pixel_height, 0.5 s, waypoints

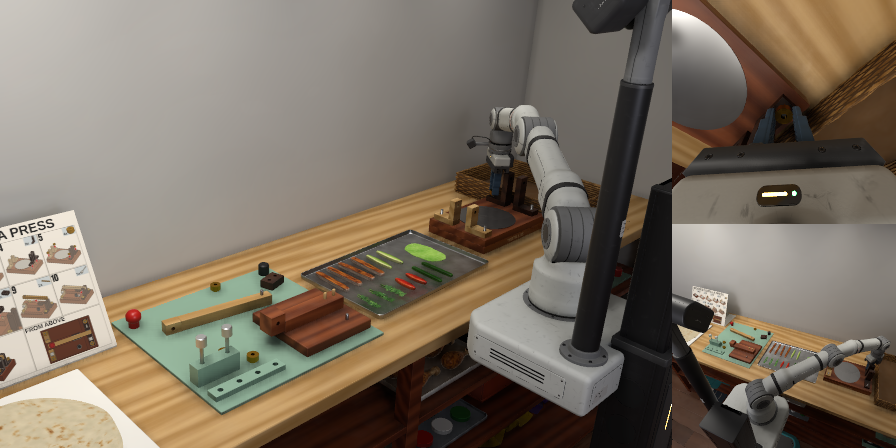R 522 807 2181, 0 100 0, -3 0 100, 24. Base. Camera 890, 2 40 92, 100 -4 0

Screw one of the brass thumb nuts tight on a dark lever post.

R493188082500629500476 B500500500
